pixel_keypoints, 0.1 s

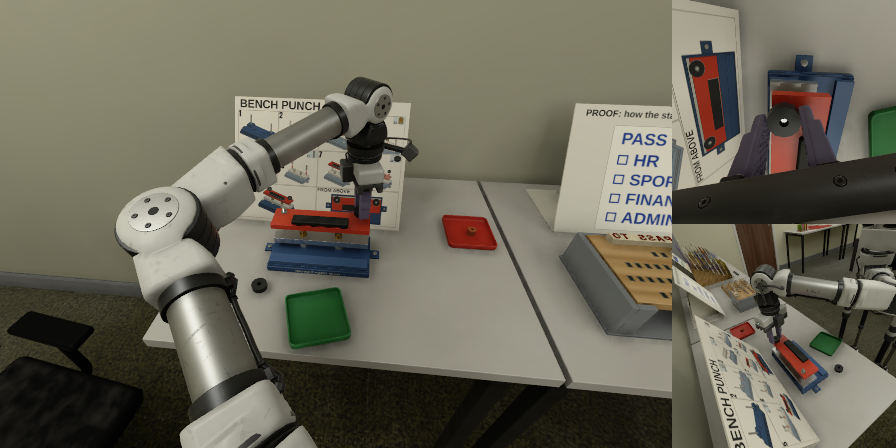R 55 -34 665, 1 76 64, 17 63 -75, 30. Base. Head 5 40. Camera 516, 0 -77 -64

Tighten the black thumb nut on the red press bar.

R526400500527467495521483507 B500500500 E500500
